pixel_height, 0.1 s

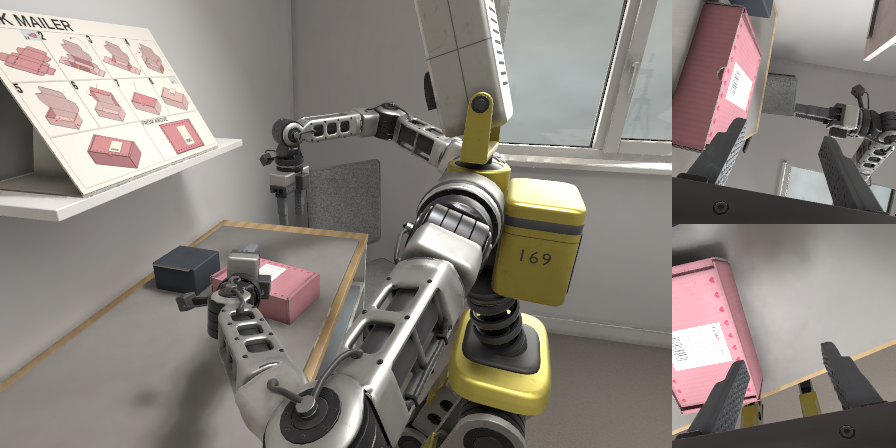R -109 358 963, 1 100 2, 43 -2 90, 66. L -158 361 682, -7 17 98, 8 -98 17, 66. Base. Camera 543, 0 37 93, 100 -1 0

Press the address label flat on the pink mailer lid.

done
